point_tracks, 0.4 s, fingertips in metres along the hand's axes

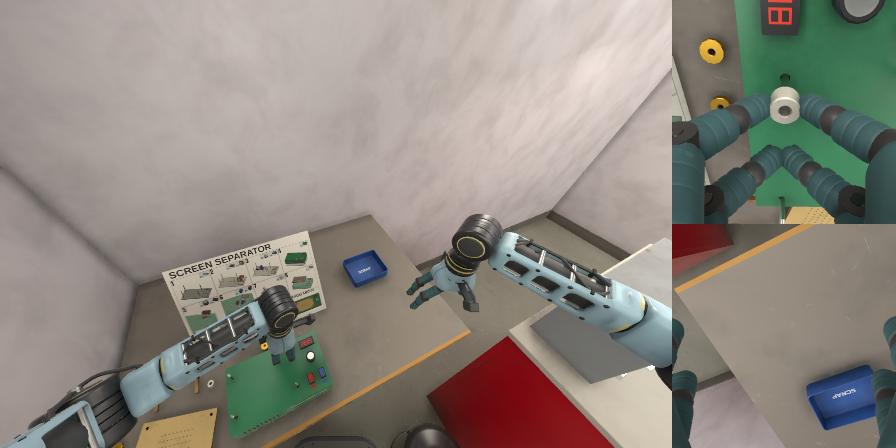R 257 185 560, 0 73 68, -100 0 0, 112, tips 19 -66 131, 19 66 131, -19 66 131, -19 -66 131. L -152 343 611, -14 76 63, 41 62 -66, 13, tips 19 15 131, 19 -14 131, -19 -7 131, -19 5 131. Base. Head 0 43. Camera 785, 0 -73 -68
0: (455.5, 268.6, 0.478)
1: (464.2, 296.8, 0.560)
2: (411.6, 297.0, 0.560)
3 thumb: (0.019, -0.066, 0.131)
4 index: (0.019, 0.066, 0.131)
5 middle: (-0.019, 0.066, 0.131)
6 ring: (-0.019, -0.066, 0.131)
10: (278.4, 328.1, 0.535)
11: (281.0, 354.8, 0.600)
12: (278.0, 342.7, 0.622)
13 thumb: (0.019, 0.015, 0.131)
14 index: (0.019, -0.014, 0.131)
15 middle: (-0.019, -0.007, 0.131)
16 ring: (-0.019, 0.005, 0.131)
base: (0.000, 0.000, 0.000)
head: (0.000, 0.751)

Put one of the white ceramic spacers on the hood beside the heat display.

0: (455.6, 268.6, 0.478)
1: (464.3, 296.8, 0.560)
2: (411.7, 297.0, 0.560)
10: (279.2, 329.6, 0.541)
11: (281.1, 353.4, 0.610)
12: (279.3, 346.2, 0.624)
13 thumb: (0.019, 0.011, 0.129)
14 index: (0.019, -0.009, 0.129)
15 middle: (-0.019, -0.002, 0.129)
16 ring: (-0.019, -0.001, 0.129)
